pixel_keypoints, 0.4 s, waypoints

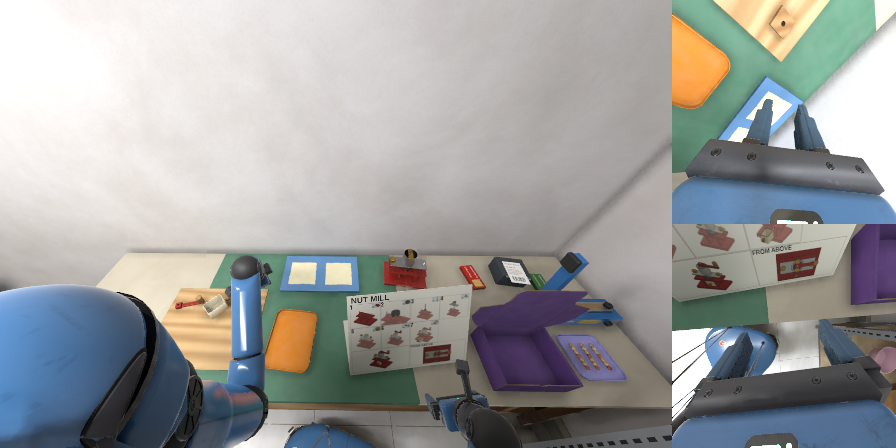R 294 452 581, 13 41 90, 98 -18 -6, 94. L -269 199 836, -8 33 94, -50 -83 25, 32. Base. Camera 1764, 0 -74 -68

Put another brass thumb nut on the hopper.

R630784496590764497634754497 L419573498425569498431587498 B446562630
